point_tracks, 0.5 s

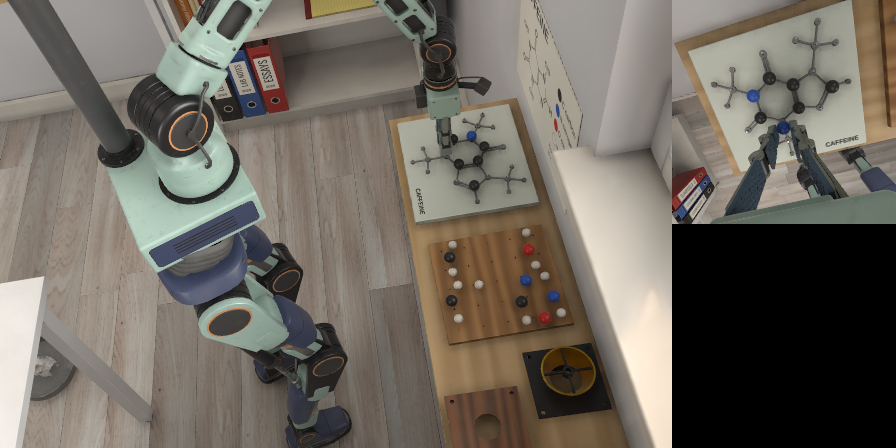R 229 -175 1535, 16 56 81, 8 81 -57, 21. Base. Camera 1260, -16 -56 -81
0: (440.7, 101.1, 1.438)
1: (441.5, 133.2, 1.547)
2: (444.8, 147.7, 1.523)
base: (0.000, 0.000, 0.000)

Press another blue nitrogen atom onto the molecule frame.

0: (440.8, 101.9, 1.441)
1: (442.4, 137.3, 1.545)
2: (444.0, 144.4, 1.534)
